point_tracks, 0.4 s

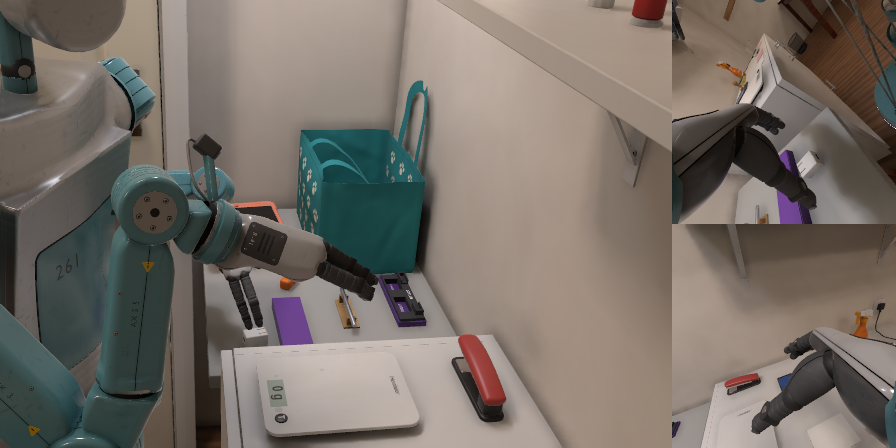R -16 52 864, 34 32 88, 87 23 -42, 96, tips 15 -12 123, 21 106 124, 4 106 125. L -163 147 1363, 19 88 44, -33 -36 87, 96, tips 15 12 123, 24 -105 124, 6 -106 125. Base. Camera 1530, 7 -89 -44
0: (277.0, 237.5, 0.758)
1: (277.5, 256.2, 0.889)
2: (366.1, 282.6, 0.840)
3: (0.015, -0.012, 0.123)
4: (0.021, 0.106, 0.124)
5: (0.004, 0.106, 0.125)
10: (227.1, 247.1, 1.311)
11: (237.1, 290.7, 1.414)
12: (252.0, 320.2, 1.313)
13: (0.015, 0.012, 0.123)
14: (0.024, -0.105, 0.124)
15: (0.006, -0.106, 0.125)
base: (0.000, 0.000, 0.000)

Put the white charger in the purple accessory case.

10: (230.1, 251.5, 1.315)
11: (239.7, 296.8, 1.411)
12: (252.8, 322.5, 1.324)
13: (0.015, 0.001, 0.124)
14: (0.024, -0.090, 0.125)
15: (0.006, -0.094, 0.125)
